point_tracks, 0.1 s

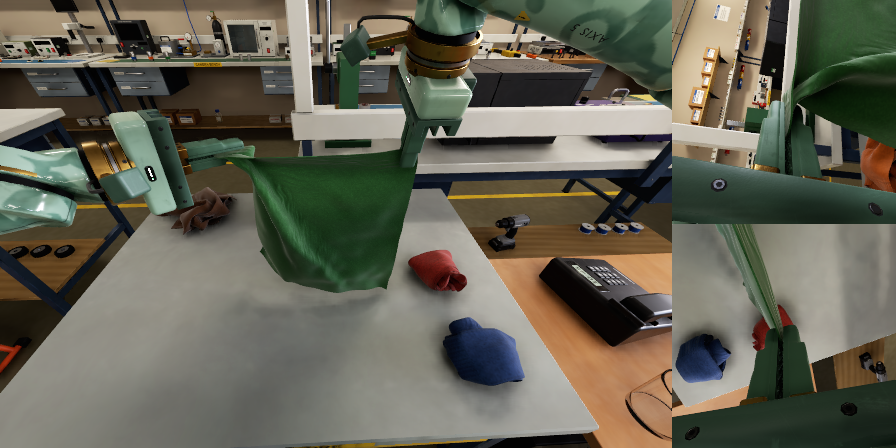R 102 -97 367, -1 57 82, -5 -82 57, 2. L -145 -106 362, 75 -36 56, -7 80 60, 2. Base. Head -3 40. Camera 1273, 0 -76 -64
0: (433.5, 64.9, 0.269)
1: (408.0, 160.3, 0.361)
2: (404.7, 150.0, 0.373)
10: (131.1, 167.8, 0.295)
11: (233.8, 155.3, 0.368)
12: (231.1, 140.1, 0.355)
base: (0.000, 0.000, 0.000)
head: (-0.050, 0.700)

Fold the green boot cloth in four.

0: (428.6, 59.9, 0.282)
1: (404.9, 151.9, 0.376)
2: (402.1, 142.7, 0.388)
10: (138.4, 157.1, 0.309)
11: (235.9, 146.4, 0.382)
12: (233.6, 132.9, 0.369)
base: (0.000, 0.000, 0.001)
